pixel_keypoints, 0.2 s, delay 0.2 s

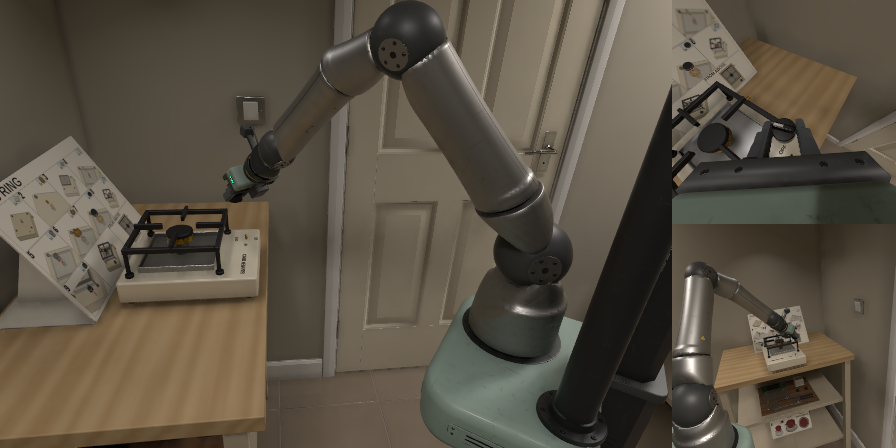R -239 -73 1029, -56 34 76, 70 -29 65, 33. Base. Camera 582, 4 -89 -45

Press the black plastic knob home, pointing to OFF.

R420456495400485515417480501 B500500500
